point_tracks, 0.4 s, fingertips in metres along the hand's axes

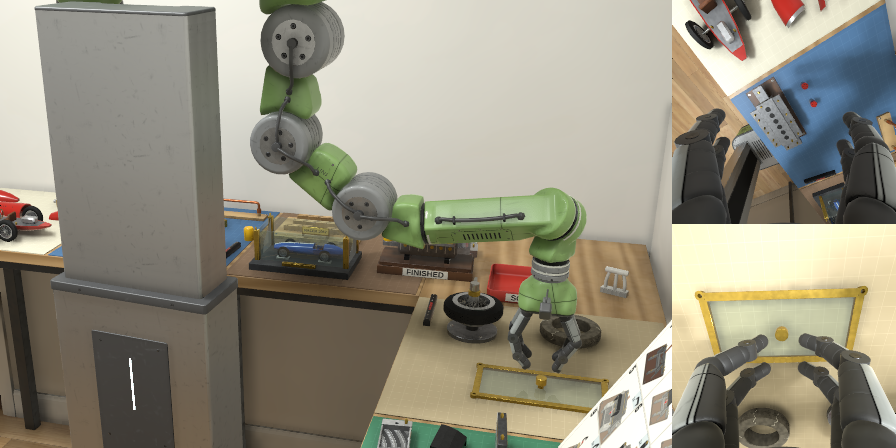R 346 225 1403, 0 94 33, -97 -9 24, 33, tips 18 -25 147, 18 25 147, -18 24 146, -18 -24 146. L -584 -165 2020, 0 94 33, 72 -23 66, 126, tips 18 74 147, 18 -74 147, -18 -74 147, -18 74 147. Base. Camera 733, 0 -94 -34
0: (547.0, 291.5, 1.363)
1: (557.1, 358.7, 1.396)
2: (524.6, 354.6, 1.409)
3 thumb: (0.018, -0.025, 0.147)
4 index: (0.018, 0.025, 0.147)
5 middle: (-0.018, 0.024, 0.146)
6 ring: (-0.018, -0.024, 0.146)
10: (89.4, 106.1, 1.980)
11: (120.9, 149.8, 2.068)
12: (66.3, 160.7, 1.972)
13 thumb: (0.018, 0.074, 0.147)
14 index: (0.018, -0.074, 0.147)
15 middle: (-0.018, -0.074, 0.147)
16 ring: (-0.018, 0.074, 0.147)
base: (0.000, 0.000, 0.000)

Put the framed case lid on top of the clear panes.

0: (546.1, 308.4, 1.375)
1: (555.8, 374.7, 1.409)
2: (523.6, 370.5, 1.422)
5 middle: (-0.018, 0.024, 0.147)
6 ring: (-0.018, -0.024, 0.147)
10: (89.3, 106.2, 1.980)
11: (120.9, 149.8, 2.068)
12: (66.3, 160.7, 1.972)
